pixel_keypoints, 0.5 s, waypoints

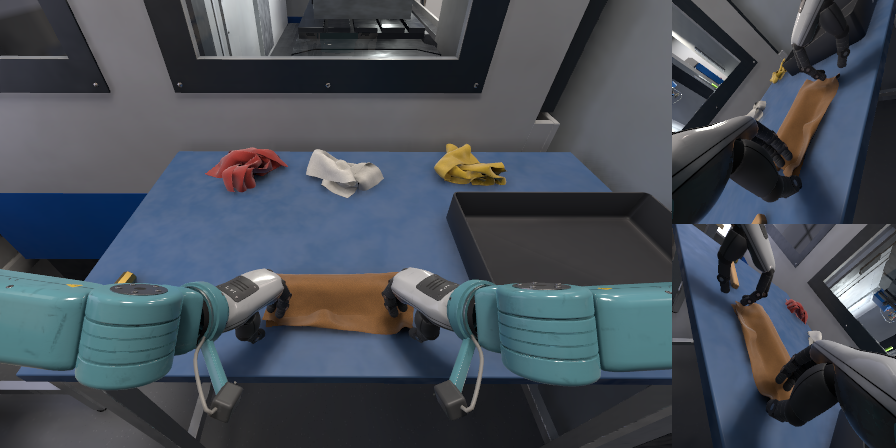R 103 141 458, 0 62 79, -52 -67 53, 25, tips 15 27 124, 21 67 125, 4 67 125. L -99 142 459, -1 61 79, -51 68 -53, 24, tips 15 -27 124, 21 -66 126, 4 -67 125. Base. Head 0 43. Camera 457, 0 -73 -68

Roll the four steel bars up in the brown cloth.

R592570462582651471563616467t500500500i500500500m500500500 L409570463418652469436617466t500500500i500500500m500500500 B500499500 E500500
